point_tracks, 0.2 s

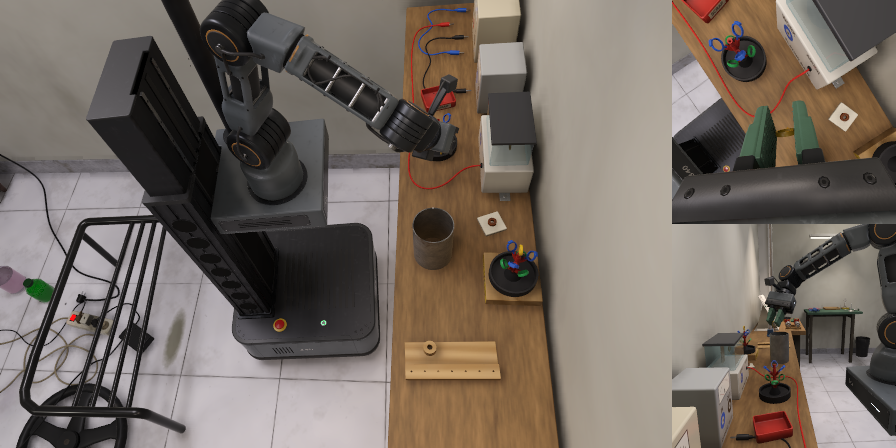R 216 -173 1040, 50 -2 86, 83 29 -48, 20. Base. Camera 1028, -15 -51 -84
0: (419.2, 130.4, 0.937)
1: (431.3, 136.7, 1.050)
2: (449.3, 140.8, 1.031)
base: (0.000, 0.000, 0.000)

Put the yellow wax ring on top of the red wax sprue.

0: (427.8, 110.4, 0.973)
1: (430.4, 117.3, 1.091)
2: (448.6, 118.1, 1.076)
